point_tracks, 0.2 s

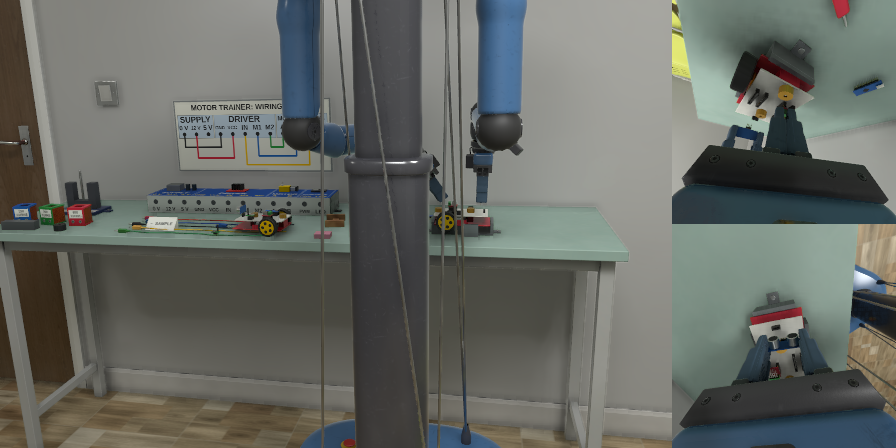R 399 -76 1740, 2 97 25, -24 24 -94, 41. L 294 -79 1781, 59 75 31, -20 -23 95, 4. Base. Camera 1270, -3 -97 -24
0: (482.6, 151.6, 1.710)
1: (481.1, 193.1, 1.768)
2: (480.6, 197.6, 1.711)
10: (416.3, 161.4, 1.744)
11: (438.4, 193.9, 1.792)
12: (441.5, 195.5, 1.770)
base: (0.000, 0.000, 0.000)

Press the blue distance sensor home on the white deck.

0: (482.0, 151.8, 1.711)
1: (480.5, 193.6, 1.764)
2: (480.1, 197.4, 1.716)
10: (416.3, 161.4, 1.744)
11: (438.3, 193.7, 1.794)
12: (441.7, 195.6, 1.768)
